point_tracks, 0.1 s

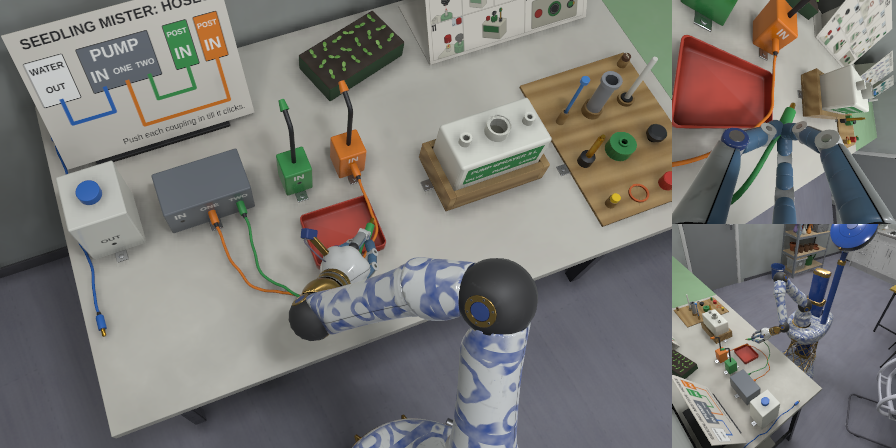R 52 32 1215, 36 -45 82, 91 -5 -42, 0, tips 0 -9 147, 3 2 144, -10 7 147. Base. Camera 1242, 2 -40 -91
0: (340.5, 272.7, 1.117)
1: (357.8, 240.1, 1.220)
2: (367.8, 239.7, 1.211)
3: (0.000, -0.009, 0.147)
4: (0.003, 0.002, 0.144)
5: (-0.010, 0.007, 0.147)
base: (0.000, 0.000, 0.000)

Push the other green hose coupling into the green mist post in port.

0: (337.4, 269.4, 1.126)
1: (346.7, 234.4, 1.229)
2: (356.4, 232.6, 1.222)
3: (0.000, -0.002, 0.144)
4: (0.001, 0.001, 0.143)
5: (-0.002, 0.001, 0.143)
